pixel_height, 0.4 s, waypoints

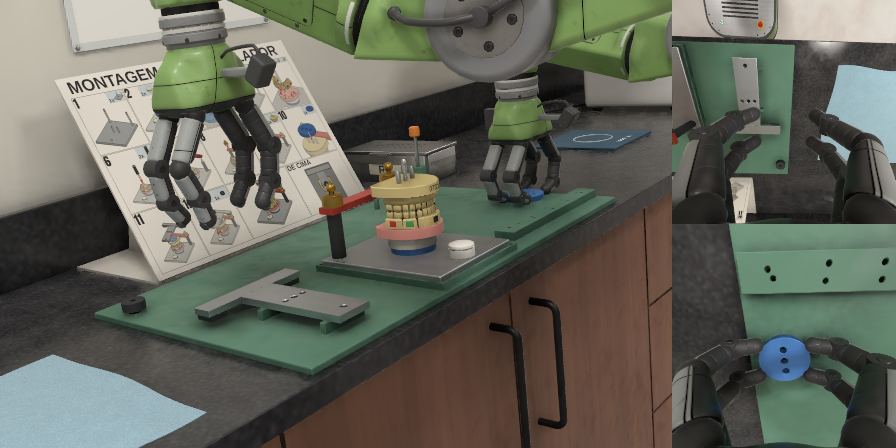R 234 322 1248, 0 100 0, -66 0 -75, 40, tips 19 -28 130, 18 29 130, -18 28 130, -18 -27 130. L -132 178 821, 0 100 0, -66 0 -75, 53, tips 18 35 146, 18 -35 147, -18 -35 147, -18 35 147. Base. Camera 327, -3 25 97, 99 13 0

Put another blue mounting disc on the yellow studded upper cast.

R520185029500494500485t500503499i500495499m500494499r500503499 L222202150500500500501t500499500i500500500m500500500r500500500 B500500500
